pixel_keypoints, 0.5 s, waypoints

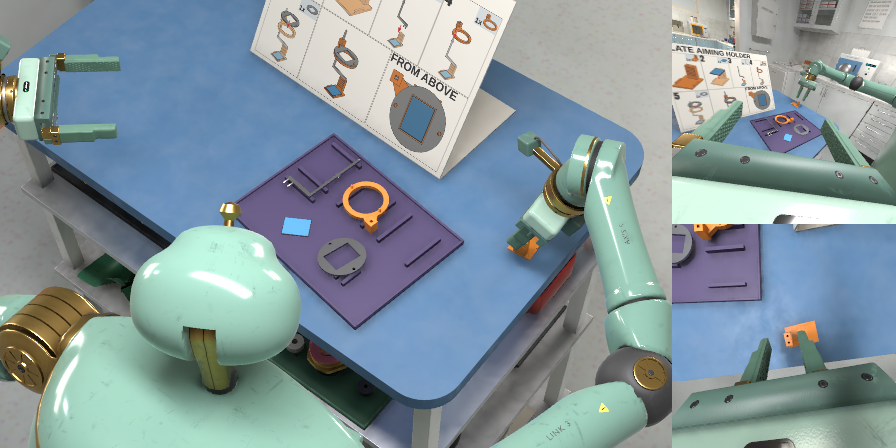R 270 8 1597, -28 38 88, 60 -65 47, 38. L -307 -173 1519, 100 -3 8, 7 82 -57, 110. Base. Camera 1363, -3 -59 -80

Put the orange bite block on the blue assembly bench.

R725460503676529503697489503 L185313500272364500276257500 B500500500
